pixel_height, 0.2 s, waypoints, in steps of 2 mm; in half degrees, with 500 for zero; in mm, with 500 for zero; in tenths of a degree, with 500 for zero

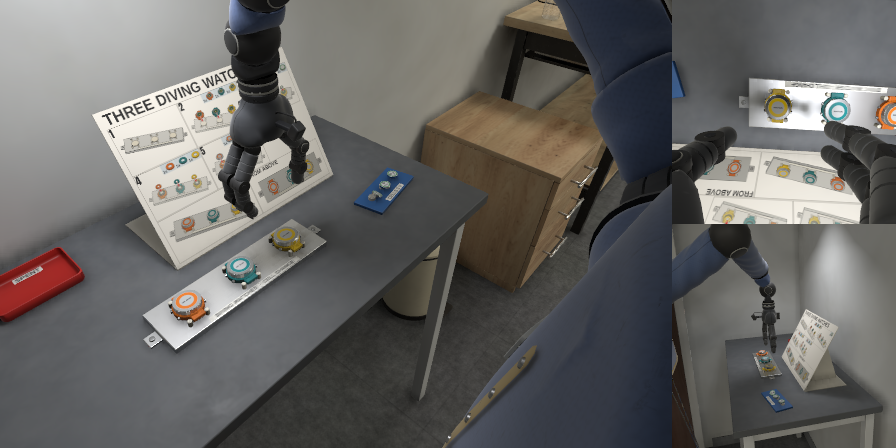R -115 489 666, 0 100 0, -68 0 -74, 98, tips 0 -65 177, 15 55 178, -15 55 178. Base. Camera 1511, 0 65 76, 100 0 0

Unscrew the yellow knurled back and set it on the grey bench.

R274197503500500500482t500509500i500488495m500488495 B500500500
